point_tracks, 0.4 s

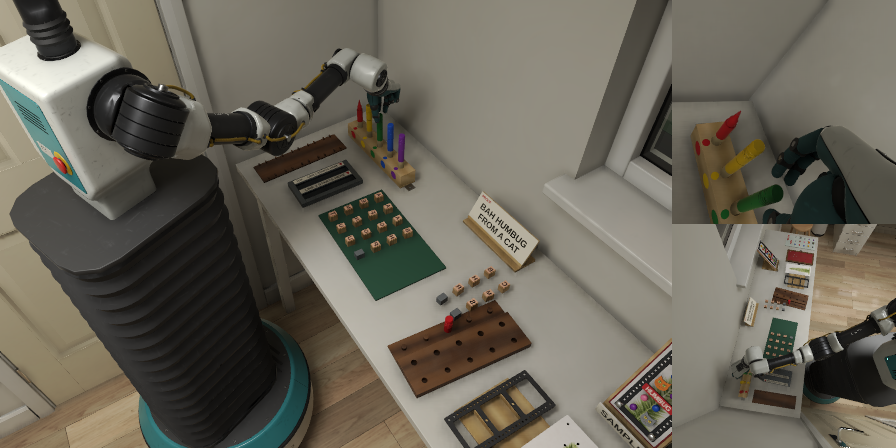R 121 -309 1529, 9 67 73, 34 -71 61, 30, tips 15 23 124, 25 68 125, 6 69 125, -10 42 58, -22 40 52. Base. Camera 1850, -7 -67 -74
0: (377.0, 74.3, 1.440)
1: (375.9, 117.3, 1.513)
2: (381.3, 106.6, 1.544)
3: (0.015, 0.023, 0.124)
4: (0.025, 0.068, 0.125)
5: (0.006, 0.069, 0.125)
6: (-0.010, 0.042, 0.058)
7: (-0.022, 0.040, 0.052)
base: (0.000, 0.000, 0.000)

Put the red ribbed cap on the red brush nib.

0: (382.7, 76.1, 1.374)
1: (380.2, 121.1, 1.447)
2: (387.9, 109.3, 1.478)
3: (0.015, 0.022, 0.124)
4: (0.023, 0.071, 0.125)
5: (0.006, 0.071, 0.125)
6: (-0.010, 0.040, 0.066)
7: (-0.022, 0.039, 0.057)
